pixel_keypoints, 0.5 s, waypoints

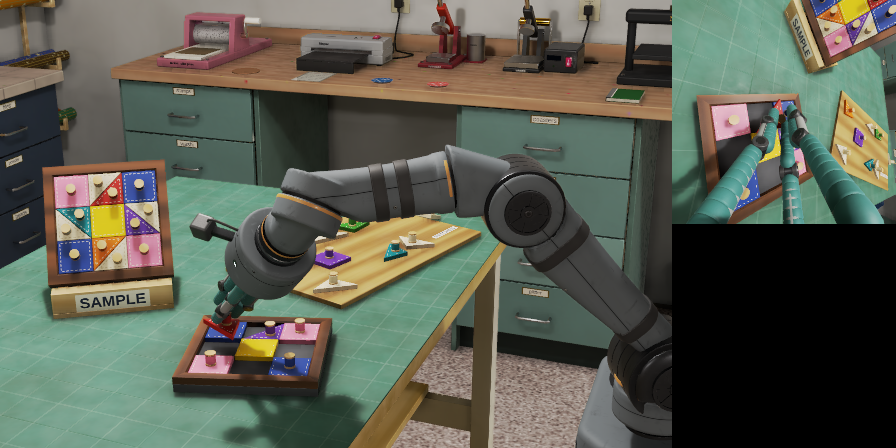R -149 114 1360, -41 46 79, -42 -86 28, 16. Camera 641, -2 -94 -34

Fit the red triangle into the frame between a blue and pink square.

R421584505394649506389629503
